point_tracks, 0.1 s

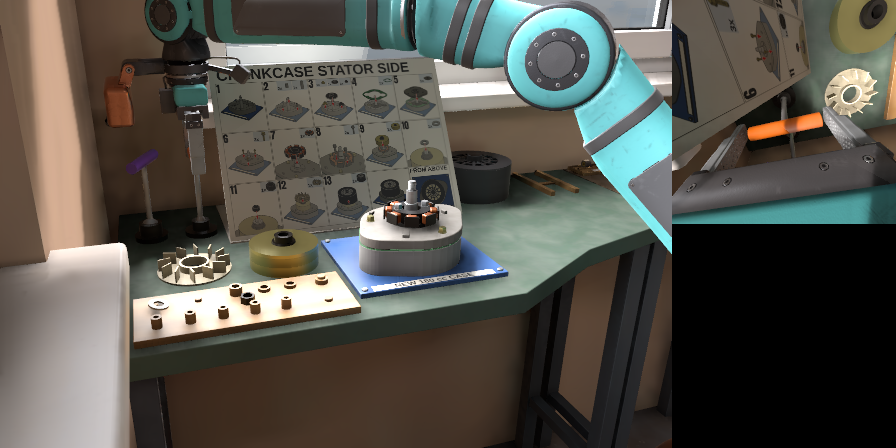R -231 -108 1009, 1 93 36, 30 34 -89, 104. Base. Camera 396, -1 -93 -36
0: (186.8, 82.2, 0.967)
1: (190.4, 148.1, 1.065)
2: (197.7, 166.4, 0.954)
base: (0.000, 0.000, 0.000)

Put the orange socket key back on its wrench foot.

0: (186.9, 82.6, 0.967)
1: (190.5, 148.4, 1.066)
2: (197.8, 166.9, 0.954)
